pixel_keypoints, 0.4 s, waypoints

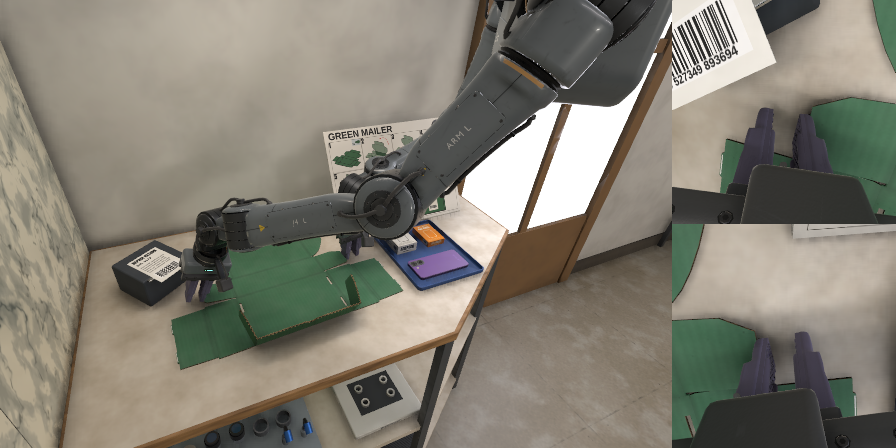R 38 73 1027, -5 70 71, 87 -32 37, 19. L -317 158 871, -41 74 53, 83 7 55, 18. Base. Camera 1449, 3 -83 -56

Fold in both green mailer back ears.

R515486478503535484519528483 L370538482372590494352595488 B500500500
